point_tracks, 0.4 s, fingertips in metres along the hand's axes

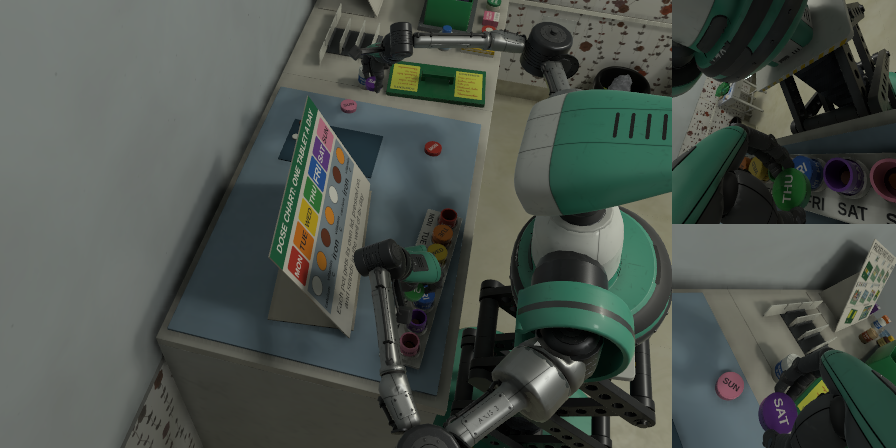R 96 -363 1604, -2 61 79, -30 -76 58, 38, tips 15 21 124, 24 73 125, 6 74 125, -11 43 56, -22 42 51. L 155 128 1251, -10 42 90, -95 22 -20, 38, tips 15 -20 124, 24 -72 126, 6 -73 125, -10 -43 56, -22 -42 51. Base. Camera 1172, 2 -61 -79
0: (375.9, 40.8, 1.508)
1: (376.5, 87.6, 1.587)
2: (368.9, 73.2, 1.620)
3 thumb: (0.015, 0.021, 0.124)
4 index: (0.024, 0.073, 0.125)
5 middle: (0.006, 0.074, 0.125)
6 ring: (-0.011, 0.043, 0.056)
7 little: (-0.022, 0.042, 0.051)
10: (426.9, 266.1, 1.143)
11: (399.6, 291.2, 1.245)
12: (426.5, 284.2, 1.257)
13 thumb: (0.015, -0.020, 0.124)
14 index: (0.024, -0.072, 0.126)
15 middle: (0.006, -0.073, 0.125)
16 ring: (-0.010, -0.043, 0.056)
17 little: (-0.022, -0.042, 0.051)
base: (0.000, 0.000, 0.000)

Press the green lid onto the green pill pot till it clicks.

0: (375.9, 40.9, 1.509)
1: (375.5, 85.8, 1.592)
2: (369.9, 75.2, 1.616)
3 thumb: (0.015, 0.031, 0.123)
4 index: (0.023, 0.069, 0.124)
5 middle: (0.006, 0.069, 0.124)
7 little: (-0.022, 0.042, 0.052)
10: (447.6, 239.7, 1.183)
11: (422.8, 263.8, 1.288)
12: (442.0, 259.1, 1.297)
13 thumb: (0.016, -0.031, 0.122)
14 index: (0.023, -0.067, 0.125)
15 middle: (0.006, -0.068, 0.124)
